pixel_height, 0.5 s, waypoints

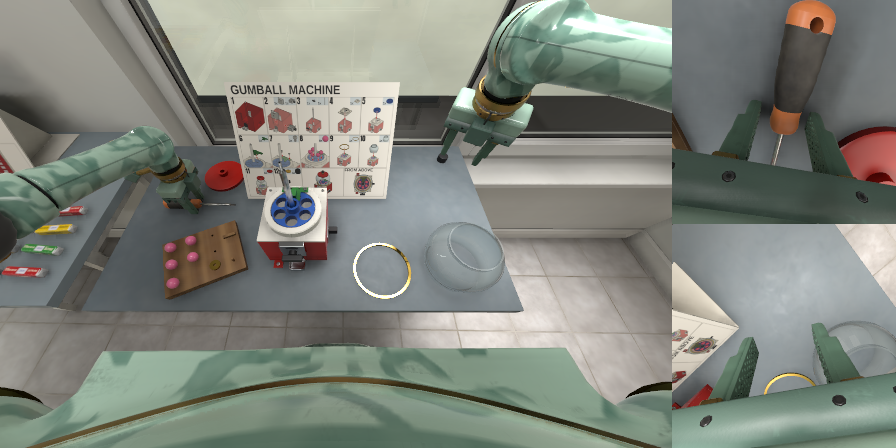R 261 328 361, 11 98 18, 87 -1 -49, 54. L -412 539 386, -7 100 -1, 1 1 100, 44. Base. Head 0 60. Camera 556, 0 86 50, 100 0 0

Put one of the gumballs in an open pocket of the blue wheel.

R461152228 L187194059500501500500 B500500500
